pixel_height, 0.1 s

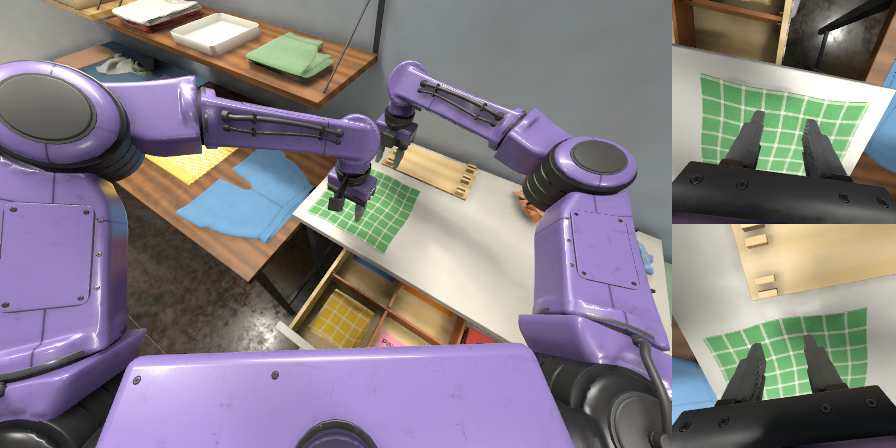R 151 458 503, 0 100 0, 84 0 -55, 45. L 34 458 324, 0 100 0, -84 0 55, 45. Base. Camera 649, 0 85 53, 100 0 0

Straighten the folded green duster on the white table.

R387159191 L348209191 B500500500
